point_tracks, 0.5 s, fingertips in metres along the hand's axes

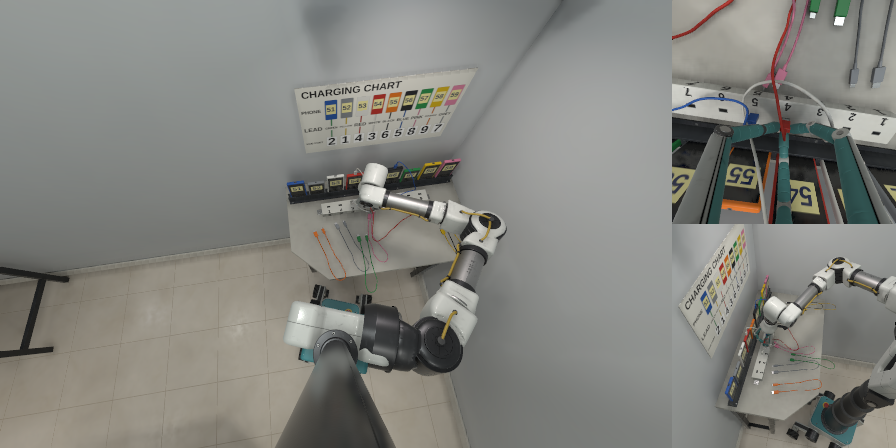R 127 -116 1136, -2 15 99, -98 -22 2, 7, tips 0 -12 199, 8 10 199, -4 2 196. Base. Camera 1080, 0 -36 -93
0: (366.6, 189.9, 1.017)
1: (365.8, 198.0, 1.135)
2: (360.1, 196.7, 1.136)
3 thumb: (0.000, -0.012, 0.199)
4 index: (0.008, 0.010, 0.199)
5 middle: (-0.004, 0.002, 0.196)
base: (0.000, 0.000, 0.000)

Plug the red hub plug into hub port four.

0: (366.5, 190.4, 1.020)
1: (364.9, 198.2, 1.139)
2: (360.5, 197.3, 1.139)
3 thumb: (0.000, 0.002, 0.194)
4 index: (-0.006, -0.004, 0.192)
5 middle: (0.006, -0.002, 0.192)
